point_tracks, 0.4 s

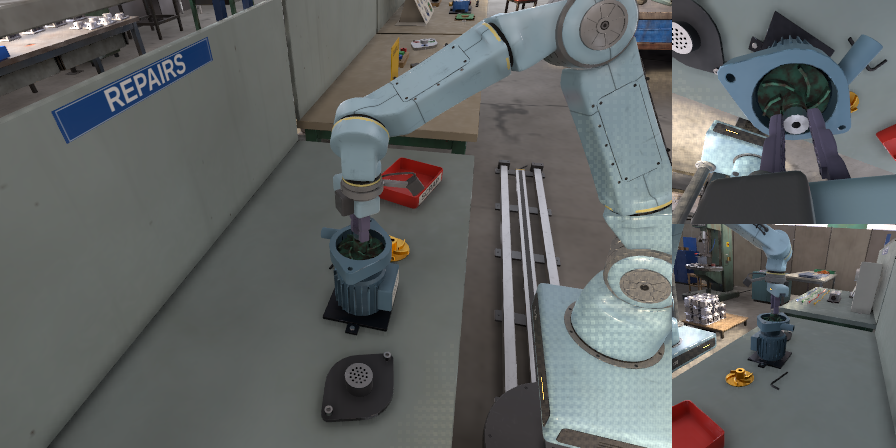R 47 16 730, 5 80 60, -40 -54 75, 22. Camera 648, -6 -79 -61
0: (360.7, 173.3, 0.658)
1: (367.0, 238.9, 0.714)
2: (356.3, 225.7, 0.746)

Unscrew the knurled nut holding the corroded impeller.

0: (364.8, 171.3, 0.662)
1: (375.3, 231.5, 0.729)
2: (355.4, 228.7, 0.739)
